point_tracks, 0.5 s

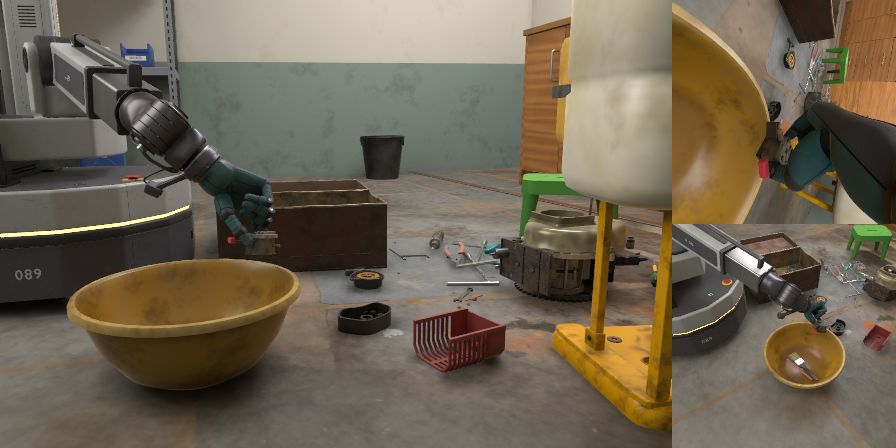R -124 25 864, 47 81 -34, 57 2 82, 10, tips 15 24 122, 16 65 122, 7 32 70, -8 29 65, -17 31 57. Camera 375, -2 -98 -19
0: (228.4, 179.8, 0.905)
1: (251.7, 238.5, 0.852)
2: (264.6, 238.4, 0.876)
3: (0.015, 0.024, 0.122)
4: (0.016, 0.065, 0.122)
5: (0.007, 0.032, 0.070)
6: (-0.008, 0.029, 0.065)
7: (-0.017, 0.031, 0.057)

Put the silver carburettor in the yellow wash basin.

0: (215.1, 193.2, 0.883)
1: (241.2, 254.3, 0.835)
2: (249.9, 254.0, 0.851)
3: (0.017, 0.046, 0.114)
4: (0.018, 0.046, 0.117)
6: (-0.008, 0.029, 0.064)
7: (-0.017, 0.031, 0.058)
